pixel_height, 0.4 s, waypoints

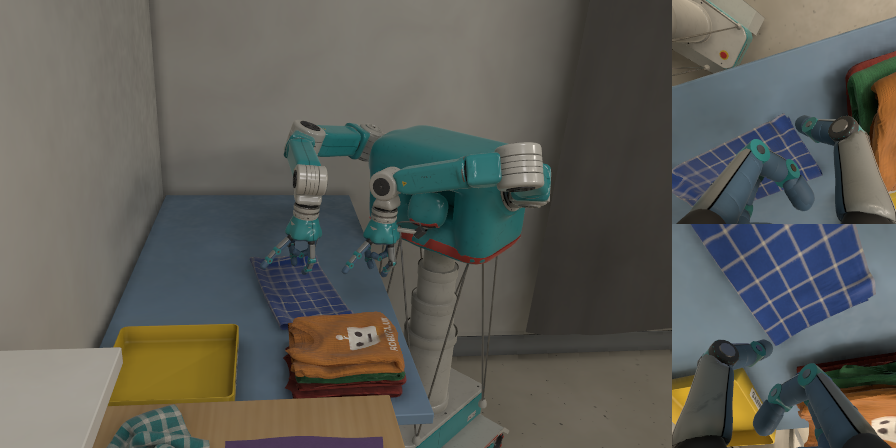R -61 638 1272, -9 100 -3, 56 3 -83, 33, tips 0 -23 123, -17 0 79, 0 23 123, -98 0 106. L 126 641 1280, -5 100 -2, 58 1 -81, 33, tips 0 23 123, -17 0 79, 0 -23 123, -98 0 106. Base. Camera 786, 2 38 92, 100 -4 0

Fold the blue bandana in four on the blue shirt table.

R282304051496526506499t500500500i500500501m500500500r500500500 L347297048496529506501t500500499i500500500m500500500r500500500 B500500500
